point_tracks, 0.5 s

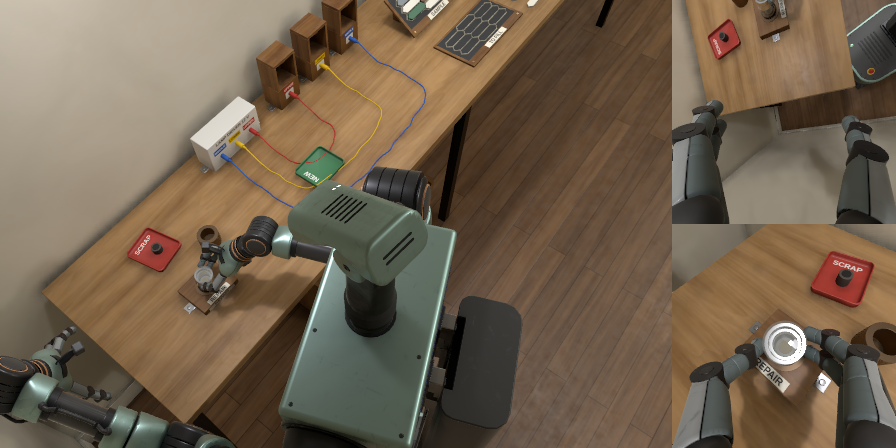R -324 128 1458, -67 43 61, -7 -85 52, 39, tips 0 -28 145, 12 28 146, -12 29 146. L -499 280 1168, 14 10 98, 59 79 -17, 126, tips 0 75 145, 12 -74 147, -12 -74 147. Base. Camera 1368, -5 -52 -85
0: (231.6, 255.3, 1.385)
1: (204.1, 285.2, 1.442)
2: (205.3, 263.7, 1.473)
3: (0.000, -0.028, 0.145)
4: (0.012, 0.028, 0.146)
5: (-0.012, 0.029, 0.146)
10: (46.3, 372.7, 1.050)
11: (103.2, 394.6, 1.156)
12: (65.1, 333.6, 1.180)
13: (0.000, 0.075, 0.145)
14: (0.012, -0.074, 0.147)
15: (-0.012, -0.074, 0.147)
base: (0.000, 0.000, 0.000)

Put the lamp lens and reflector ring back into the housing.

0: (232.7, 256.2, 1.389)
1: (205.4, 283.3, 1.450)
2: (206.3, 267.1, 1.474)
3: (0.000, -0.018, 0.142)
4: (0.012, 0.021, 0.144)
5: (-0.012, 0.021, 0.144)
10: (46.1, 372.9, 1.050)
11: (103.0, 394.7, 1.156)
12: (64.9, 333.7, 1.180)
